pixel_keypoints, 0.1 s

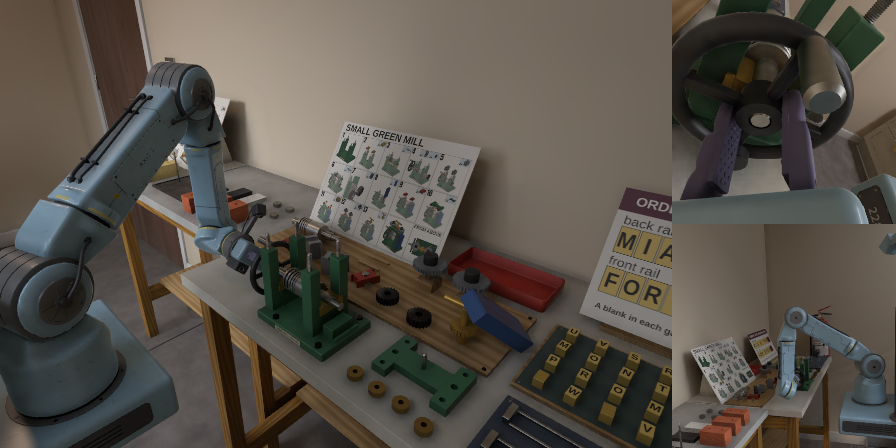R -136 81 855, 71 29 -64, -51 -42 -75, 30. Base. Camera 1369, -1 -91 -42

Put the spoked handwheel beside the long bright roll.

R398530500441566504421552495 B500500500
